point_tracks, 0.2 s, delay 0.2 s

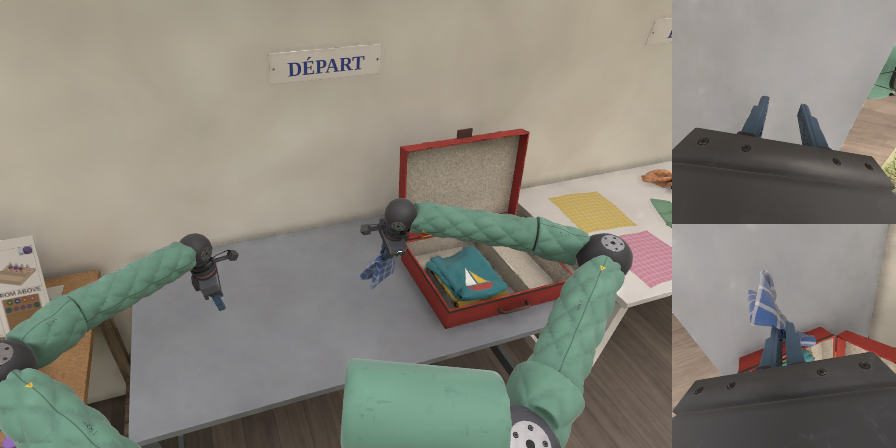R 151 92 1405, -11 56 82, -28 -81 52, 7. L -338 222 1339, 15 74 66, 32 59 -74, 41. Base. Camera 1192, 1 -78 -62
0: (392.7, 231.4, 1.307)
1: (385.7, 256.7, 1.398)
2: (382.7, 249.2, 1.412)
10: (205.2, 271.5, 1.260)
11: (220.5, 306.7, 1.316)
12: (217.8, 291.7, 1.361)
base: (0.000, 0.000, 0.000)

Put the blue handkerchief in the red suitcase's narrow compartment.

0: (392.7, 231.4, 1.307)
1: (385.5, 256.2, 1.399)
2: (382.8, 249.6, 1.412)
10: (205.3, 271.5, 1.261)
11: (220.5, 306.7, 1.317)
12: (217.8, 291.7, 1.362)
base: (-0.004, -0.102, -0.002)
